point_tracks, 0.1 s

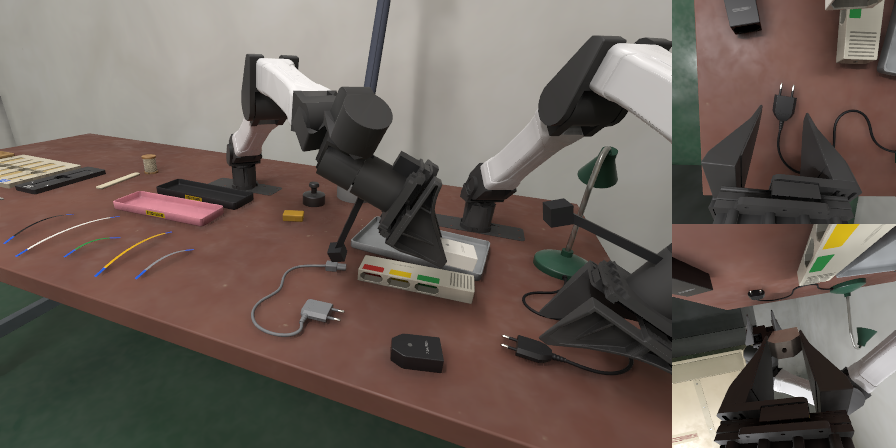R 136 39 499, 87 49 3, 20 -39 90, 39. L 256 117 439, -43 73 53, 47 -32 82, 54. Camera 1135, 4 -91 -42
0: (358.5, 207.9, 0.495)
1: (436.4, 262.3, 0.472)
2: (434.3, 242.0, 0.525)
10: (635.6, 251.4, 0.376)
11: (549.0, 305.1, 0.470)
12: (549.7, 339.1, 0.409)

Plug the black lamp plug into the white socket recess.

0: (358.4, 208.1, 0.495)
1: (436.3, 260.4, 0.477)
2: (434.4, 243.5, 0.521)
10: (635.0, 258.9, 0.377)
11: (548.5, 310.1, 0.472)
12: (548.3, 344.8, 0.411)
